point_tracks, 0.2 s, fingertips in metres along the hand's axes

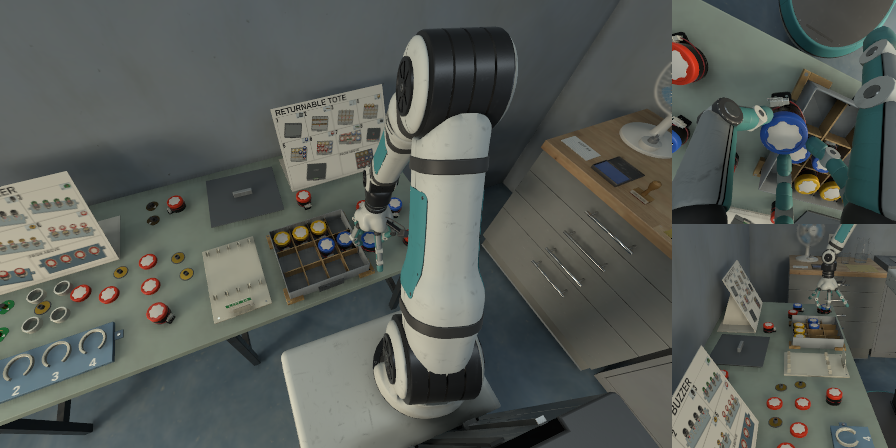R 104 41 927, -1 60 80, -99 -12 8, 51, tips 0 -33 147, 106 -35 135, 20 27 147, -20 27 147, -108 -35 134. Base. Camera 1687, 0 -58 -82
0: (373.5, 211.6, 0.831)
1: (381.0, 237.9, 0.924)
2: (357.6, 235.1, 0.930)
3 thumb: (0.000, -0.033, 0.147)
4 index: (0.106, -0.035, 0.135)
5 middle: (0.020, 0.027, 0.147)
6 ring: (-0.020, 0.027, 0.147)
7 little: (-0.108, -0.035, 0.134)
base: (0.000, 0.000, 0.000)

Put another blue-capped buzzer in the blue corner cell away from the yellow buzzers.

0: (364.0, 216.8, 0.821)
1: (369.0, 245.5, 0.909)
2: (351.9, 238.4, 0.923)
3 thumb: (0.000, -0.030, 0.146)
4 index: (0.105, -0.035, 0.135)
5 middle: (0.019, 0.026, 0.146)
6 ring: (-0.018, 0.025, 0.146)
